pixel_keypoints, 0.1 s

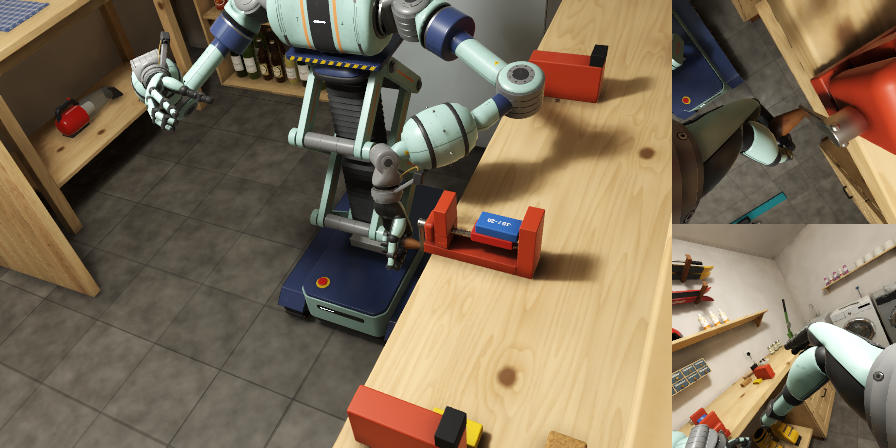R -300 -241 1278, 86 46 -21, -42 43 -80, 96, tips 15 -12 123, 21 106 124, 4 106 125, -13 107 122. L 120 83 1300, -19 96 -21, -44 -27 -86, 0, tips 15 -41 124, 24 -50 125, 6 -50 125, -10 -41 61. Camera 1794, -16 -70 -70

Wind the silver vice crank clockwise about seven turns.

R310290500 L571479495t500496499i499502499m500502499r500500500
